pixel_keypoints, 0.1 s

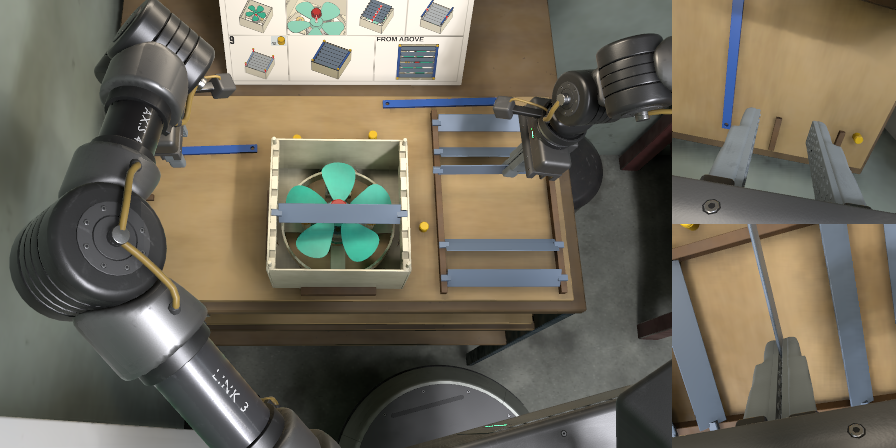R 278 -89 1035, -26 37 89, -1 -93 38, 1. L -224 -111 926, -2 31 95, 1 95 -31, 37. Base. Camera 1045, 1 -31 -95

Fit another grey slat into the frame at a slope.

R702338446660405453659392451 L321321500341407501343357500
